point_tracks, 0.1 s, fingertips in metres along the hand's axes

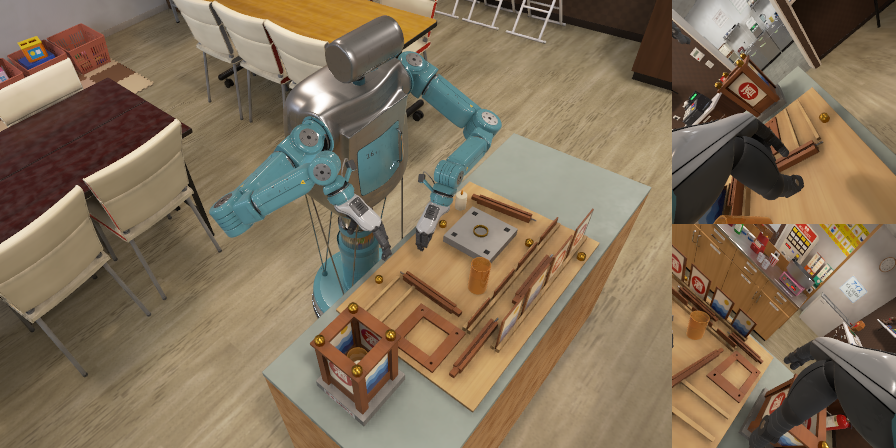R 80 43 1252, 10 68 72, 73 45 -52, 96, tips 15 -12 123, 21 106 124, 4 106 125. L 268 54 1521, 10 68 73, 54 -65 54, 20, tips 15 -22 124, 16 -71 125, 6 -44 74. Base. Camera 2101, -10 -68 -73
0: (364.7, 206.0, 1.166)
1: (350.0, 229.8, 1.283)
2: (385.7, 251.7, 1.222)
3 thumb: (0.015, -0.012, 0.123)
4 index: (0.021, 0.106, 0.124)
5 middle: (0.004, 0.106, 0.125)
10: (426.0, 213.4, 1.434)
11: (427.5, 236.7, 1.532)
12: (421.6, 245.7, 1.511)
13 thumb: (0.015, -0.022, 0.124)
14 index: (0.016, -0.071, 0.125)
15 middle: (0.006, -0.044, 0.074)
base: (0.000, 0.000, 0.000)

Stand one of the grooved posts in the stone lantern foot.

0: (364.6, 206.2, 1.166)
1: (350.0, 230.0, 1.283)
2: (385.8, 251.9, 1.222)
10: (415.6, 227.3, 1.431)
11: (418.8, 250.5, 1.527)
12: (411.2, 258.6, 1.509)
13 thumb: (0.015, -0.023, 0.124)
14 index: (0.015, -0.072, 0.125)
15 middle: (0.006, -0.044, 0.075)
